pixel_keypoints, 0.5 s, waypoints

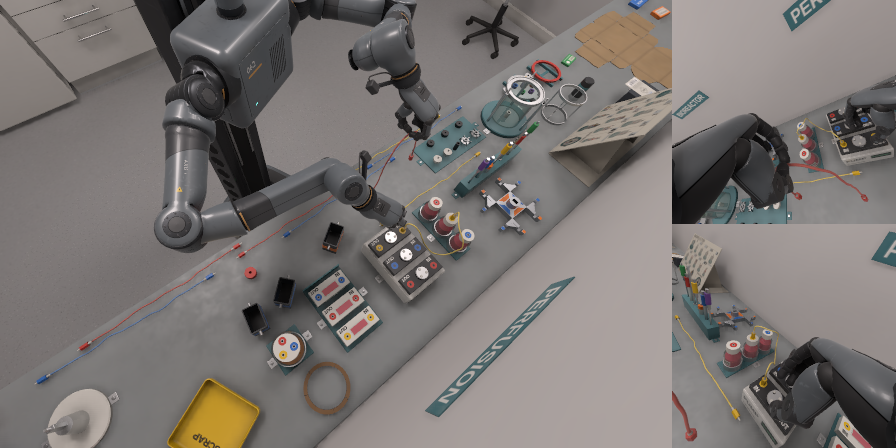R 139 -31 873, 9 13 99, 89 44 -14, 32, tips 17 23 124, 26 71 125, 6 71 124, -13 40 67. L 190 -228 805, -5 39 92, -86 -49 16, 0, tips 17 -38 108, 24 -50 110, 6 -44 65, -13 -42 58. Base. Camera 1780, 6 -40 -92

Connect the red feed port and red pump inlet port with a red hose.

R550438580540449568554458570t500500500i500500500r500500500 L629239424603305433612308437t500496498i499505497m500500500r500501501
